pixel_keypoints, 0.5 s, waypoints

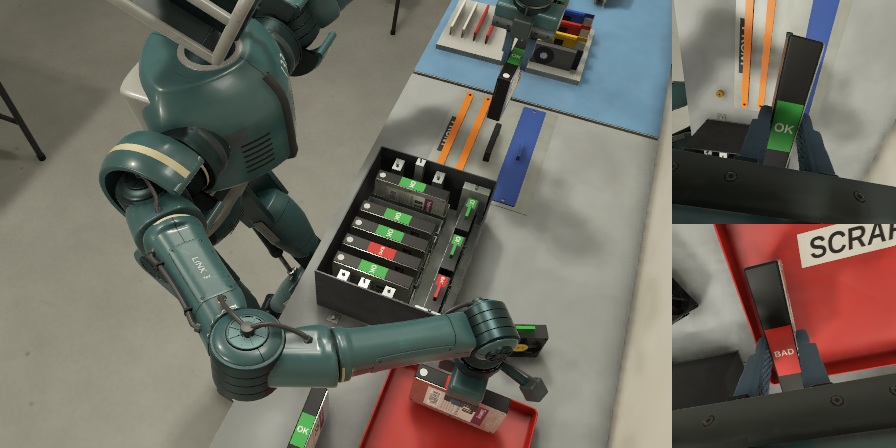R 194 254 924, 1 58 81, -39 75 -53, 26. L 340 -312 1140, 1 58 81, 89 37 -28, 26. Base. Camera 1017, -1 -58 -81

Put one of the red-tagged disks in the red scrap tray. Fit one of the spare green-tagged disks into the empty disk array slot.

R636706517624743508621760523 L693169498682254501671250495 B500500500
